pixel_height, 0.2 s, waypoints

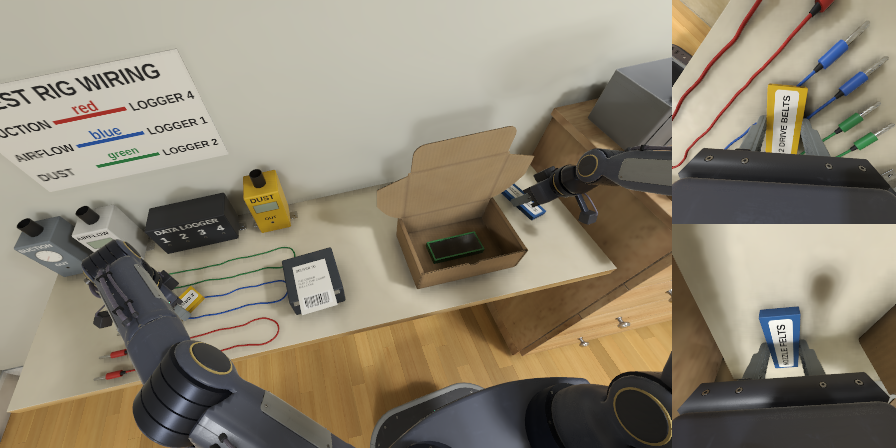R 430 671 532, -20 88 42, -90 0 -43, 42. L -447 675 267, 1 100 0, -80 0 60, 48. Base. Camera 692, -8 81 58, 99 10 0

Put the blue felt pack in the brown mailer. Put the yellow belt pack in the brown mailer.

R526194036500497500490 L174304035501503500490 B500500500
